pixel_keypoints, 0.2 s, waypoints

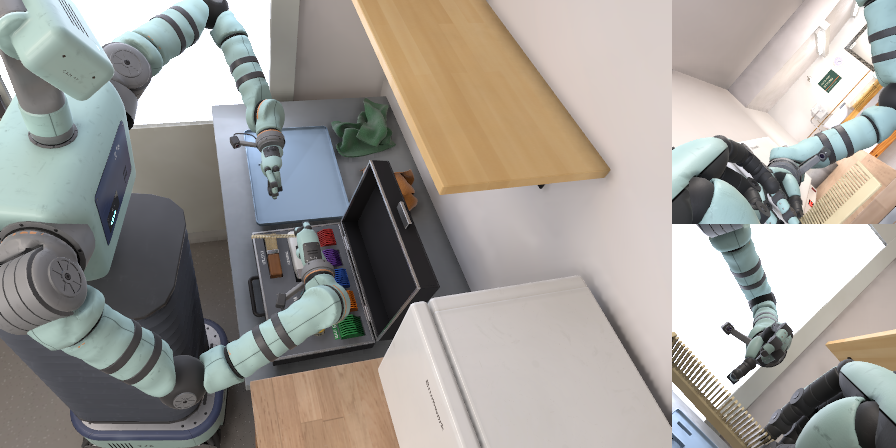R -77 27 1055, -23 -16 96, -5 -98 -18, 0, tips 13 33 104, 18 44 105, 3 43 106. L -137 -56 1079, 7 97 21, -26 -19 95, 30, tips 13 -10 91, 13 -68 92, 5 -37 62. Base. Camera 1061, 12 -60 -79

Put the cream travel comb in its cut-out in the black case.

R467543492462539495463524497t500508498i500496499m500497498 L427360524430436533433444530t500500500i500500500m500500500 B500500500
